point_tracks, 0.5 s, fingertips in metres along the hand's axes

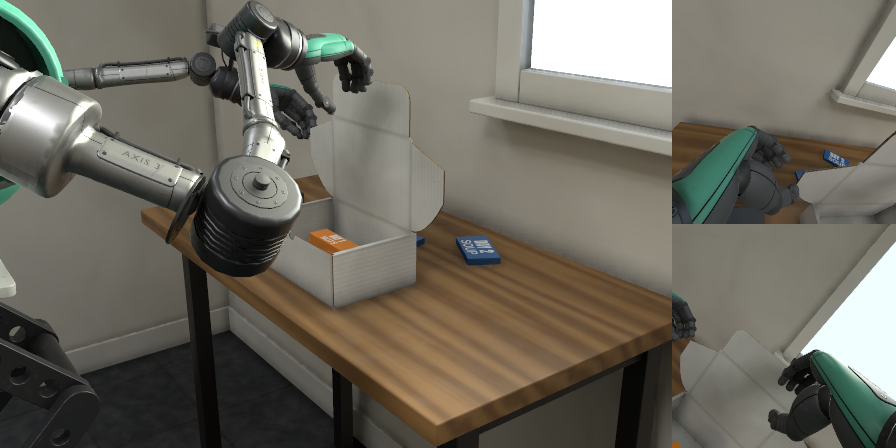R 4 -197 1168, 37 67 65, 56 -72 41, 34, tips 15 22 124, 21 72 125, 4 71 125, -13 72 122, -28 75 109. L -65 -186 1466, 58 75 -32, -70 25 -67, 30, tips 15 -24 125, 21 -69 126, 4 -70 125, -12 -70 122, -27 -72 109. Base. Camera 1298, -2 -94 -33
0: (307.1, 29.0, 1.090)
1: (327.8, 105.7, 1.156)
2: (347.7, 82.7, 1.179)
3 thumb: (0.015, 0.022, 0.124)
4 index: (0.021, 0.072, 0.125)
5 middle: (0.004, 0.071, 0.125)
6 ring: (-0.013, 0.072, 0.122)
7 little: (-0.028, 0.075, 0.109)
10: (266.8, 82.9, 1.505)
11: (291.3, 128.3, 1.449)
12: (310.4, 124.0, 1.483)
13 thumb: (0.015, -0.024, 0.125)
14 index: (0.021, -0.069, 0.126)
15 middle: (0.004, -0.070, 0.125)
16 ring: (-0.012, -0.070, 0.122)
17 little: (-0.027, -0.072, 0.109)
base: (0.000, 0.000, 0.000)

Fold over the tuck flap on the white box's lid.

0: (329.7, 5.3, 1.172)
1: (352.6, 78.5, 1.232)
2: (375.1, 57.9, 1.246)
6 ring: (-0.013, 0.073, 0.122)
7 little: (-0.028, 0.074, 0.109)
10: (266.6, 82.9, 1.505)
11: (291.2, 128.1, 1.449)
12: (310.2, 123.9, 1.483)
13 thumb: (0.015, -0.024, 0.124)
15 middle: (0.004, -0.069, 0.125)
16 ring: (-0.012, -0.071, 0.122)
17 little: (-0.027, -0.073, 0.109)
